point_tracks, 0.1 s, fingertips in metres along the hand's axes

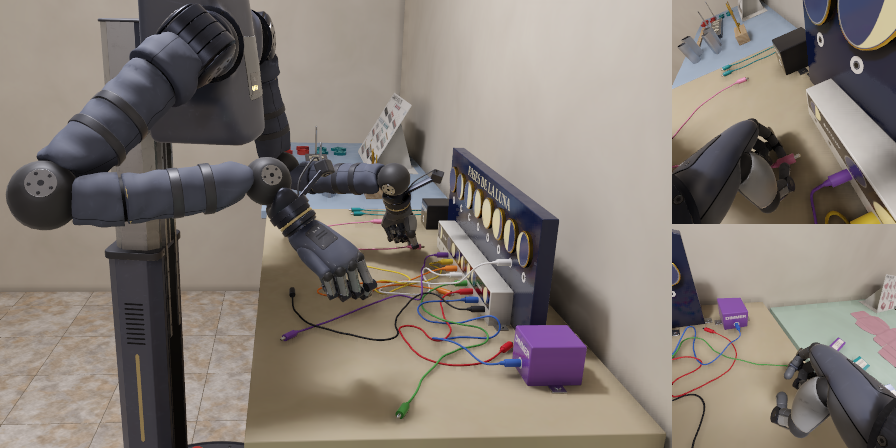R 23 113 1058, 22 83 51, 72 22 -66, 10, tips 17 29 107, 18 65 107, 7 43 74, -10 40 66, -21 39 59. L 189 64 1638, 29 94 17, 10 14 -98, 0, tips 18 -36 106, 19 -57 108, 7 -45 63, -10 -43 56, -22 -41 51. Base. Camera 558, 2 -96 -30
0: (333.0, 231.8, 0.996)
1: (342.9, 292.2, 1.068)
2: (356.8, 297.7, 1.048)
3 thumb: (0.017, 0.029, 0.107)
4 index: (0.018, 0.065, 0.107)
5 middle: (0.007, 0.043, 0.074)
6 ring: (-0.010, 0.040, 0.066)
7 little: (-0.021, 0.039, 0.059)
10: (399.4, 202.6, 1.618)
11: (414.0, 250.2, 1.628)
12: (412.1, 248.6, 1.648)
13 thumb: (0.018, -0.036, 0.106)
14 index: (0.019, -0.057, 0.108)
15 middle: (0.007, -0.045, 0.063)
16 ring: (-0.010, -0.043, 0.056)
17 little: (-0.022, -0.041, 0.051)
base: (0.000, 0.000, 0.000)

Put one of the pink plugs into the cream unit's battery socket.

0: (333.3, 232.0, 0.996)
1: (343.2, 292.3, 1.068)
2: (357.0, 297.9, 1.048)
5 middle: (0.007, 0.043, 0.073)
7 little: (-0.021, 0.039, 0.058)
10: (406.7, 204.2, 1.620)
11: (421.1, 251.6, 1.631)
12: (419.0, 250.1, 1.651)
13 thumb: (0.021, -0.059, 0.090)
14 index: (0.024, -0.034, 0.089)
16 ring: (-0.011, -0.043, 0.055)
